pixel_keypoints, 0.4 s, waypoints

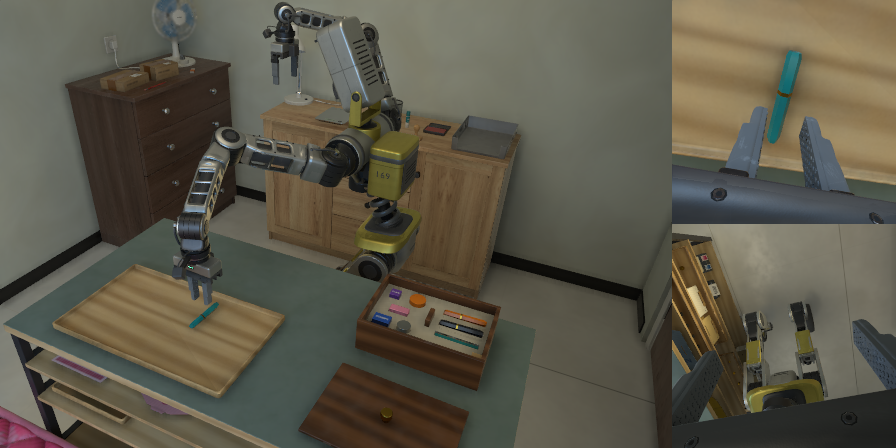R -176 -511 1820, -4 86 51, 44 -45 78, 110. L -338 183 1318, -4 86 52, -89 -26 38, 29. Base. Camera 1747, 4 -86 -51

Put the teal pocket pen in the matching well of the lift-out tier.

R448226500 L364573521361625519375635519
